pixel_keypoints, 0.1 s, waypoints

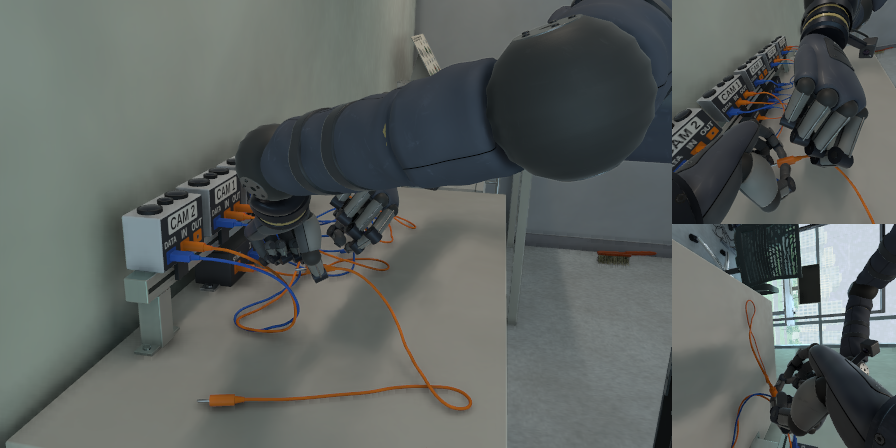R 2 32 812, -62 78 -8, 34 17 -92, 11, tips 18 28 106, 18 65 108, 6 44 74, -10 40 66, -21 39 60. L -27 63 811, 29 84 45, 36 34 -87, 1, tips 18 -34 106, 19 -57 109, 6 -44 66, -10 -42 58, -22 -41 53. Base. Camera 397, 1 -95 -31

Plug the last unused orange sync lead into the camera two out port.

R558450497491553504499563498t500500500i500500500m500500500r500500500l500500500 L445451500480580502475572497t500497498i500503498m500500499r500500499l501501499 B500500500
